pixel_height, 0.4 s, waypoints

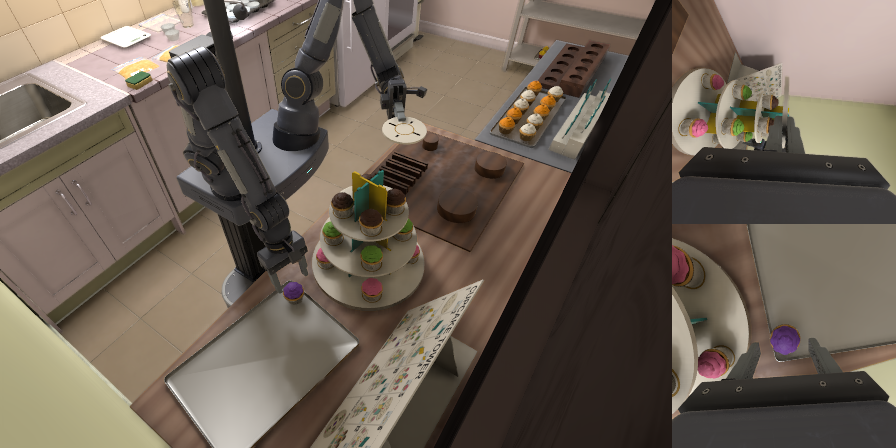R -154 897 645, 11 99 -13, -77 0 -63, 69. L 152 691 1030, 5 3 -100, 0 -100 -3, 5. Base. Camera 988, -3 73 68, 100 4 0

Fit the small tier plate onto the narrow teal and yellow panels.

L382132350497510500496 B500500500
